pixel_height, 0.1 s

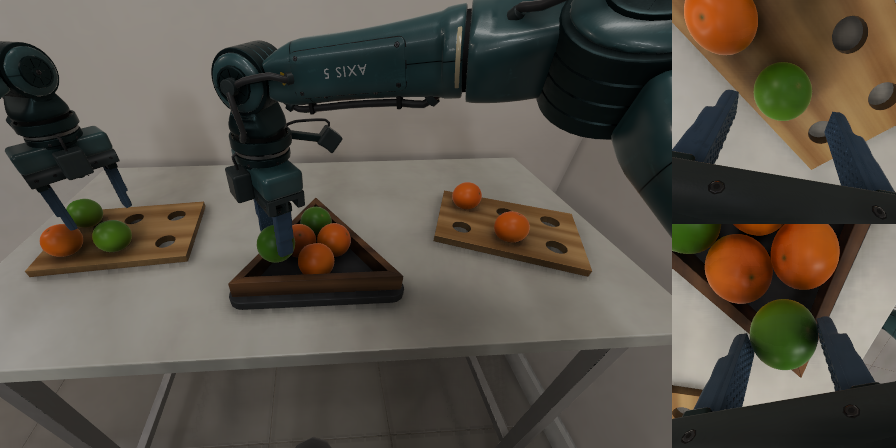R -87 286 345, 0 100 0, 55 0 -84, 52. L -388 293 417, 1 100 1, 66 -1 75, 70. Base. Head -4 38. Camera 384, 0 61 79, 100 0 0

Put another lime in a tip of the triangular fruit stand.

R275237092500500500494 L098211086500500500500 B500500500 E501500
